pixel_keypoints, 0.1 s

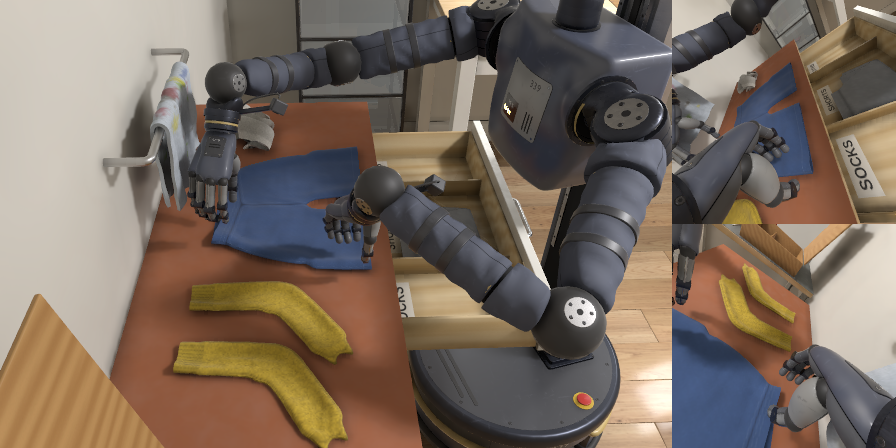R -201 -33 1181, 0 77 64, -19 63 -76, 46, tips 15 16 124, 21 77 126, 4 77 125, -12 78 122, -27 80 109. L 42 38 1126, 0 77 63, 33 60 -73, 42, tips 15 -19 124, 21 -75 125, 4 -75 125, -13 -76 122, -27 -78 109. Base. Camera 1550, 0 -77 -63

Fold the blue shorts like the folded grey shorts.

R380409507394471508381507505t500500500i500500500m500500500r500500500l500500500 L523453514529552512515517515t500500500i500500500m500500500r500499500l500500500 B500500500
